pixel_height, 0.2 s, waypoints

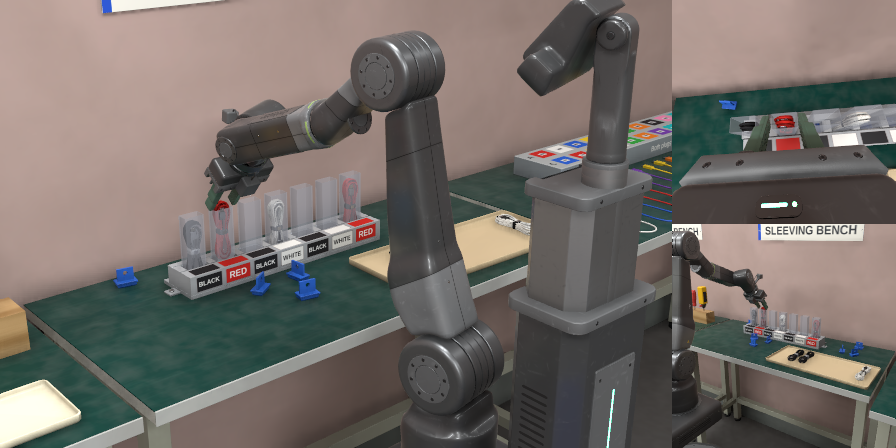R -217 580 1678, -41 76 50, 77 0 63, 40. Base. Camera 739, 0 35 94, 100 1 0

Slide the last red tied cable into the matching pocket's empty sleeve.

R222199160500500500502
